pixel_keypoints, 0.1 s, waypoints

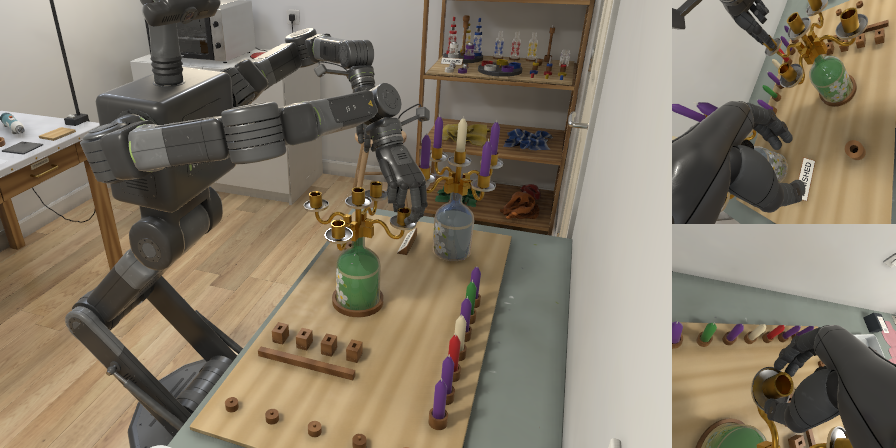R 140 -25 1182, -4 87 49, 48 45 -75, 35, tips 16 22 124, 24 72 126, 6 72 125, -10 43 59, -22 42 53. L 74 -203 1449, 2 88 48, -32 -45 83, 45, tips 15 -16 124, 24 -76 125, 6 -77 125, -10 -40 66, -22 -39 59. Base. Camera 1571, -2 -88 -48

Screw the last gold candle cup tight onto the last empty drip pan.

R572400499554475495580487505t500499500i500500500m500500500r500498505l501498504 L529307500525372498533384502t500500500i500500500m500500500r500500499l501500500 B500501500
